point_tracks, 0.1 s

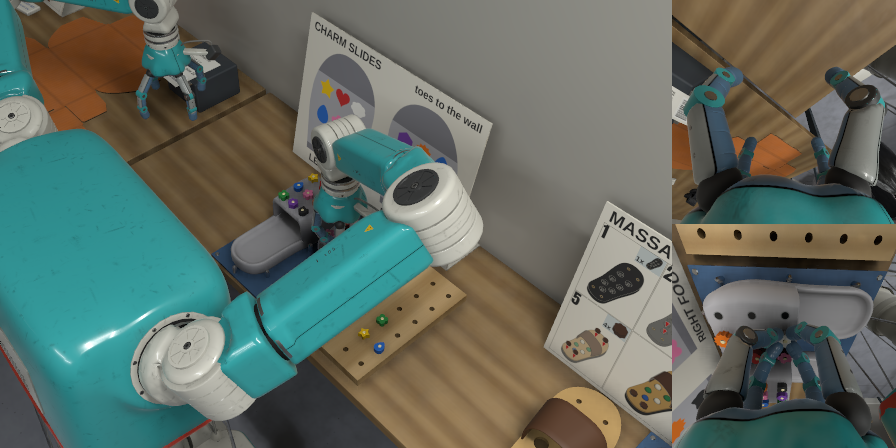R 8 27 1329, 1 69 72, -100 -2 3, 9, tips 0 -10 122, 12 0 122, 0 13 122, -11 0 121. L -303 -233 1486, 0 69 73, 67 54 -51, 109, tips 0 61 123, 61 0 123, 0 -61 123, -61 0 123. Base. Camera 1075, -1 -69 -73
0: (339.5, 187.0, 1.242)
1: (348.4, 239.2, 1.329)
2: (330.8, 238.9, 1.329)
3: (0.000, -0.010, 0.122)
4: (0.012, 0.000, 0.122)
5: (0.000, 0.013, 0.122)
6: (-0.011, 0.000, 0.121)
10: (162.3, 43.2, 1.399)
11: (192.4, 114.3, 1.453)
12: (153.7, 82.5, 1.519)
13: (0.000, 0.061, 0.123)
14: (0.061, 0.000, 0.123)
15: (0.000, -0.061, 0.123)
16: (-0.061, 0.000, 0.123)
base: (0.000, 0.000, 0.000)

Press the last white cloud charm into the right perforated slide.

0: (339.2, 187.1, 1.241)
1: (345.3, 239.2, 1.328)
2: (333.3, 239.0, 1.329)
3: (0.000, -0.005, 0.120)
4: (0.005, 0.000, 0.119)
5: (0.000, 0.005, 0.119)
6: (-0.004, 0.000, 0.118)
10: (162.0, 43.0, 1.398)
11: (192.1, 114.1, 1.452)
12: (153.5, 82.4, 1.518)
